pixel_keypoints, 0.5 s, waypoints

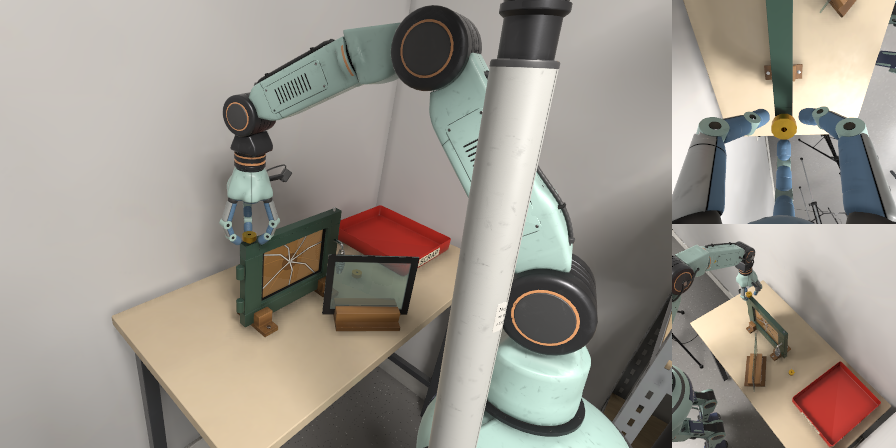R -181 22 863, -11 88 46, 26 47 -84, 40, tips 0 -27 146, 24 14 147, -24 14 146. Base. Camera 1450, 11 -88 -46

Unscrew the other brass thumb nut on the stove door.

R414434501427509493398519508t500499500i500500500m500500500
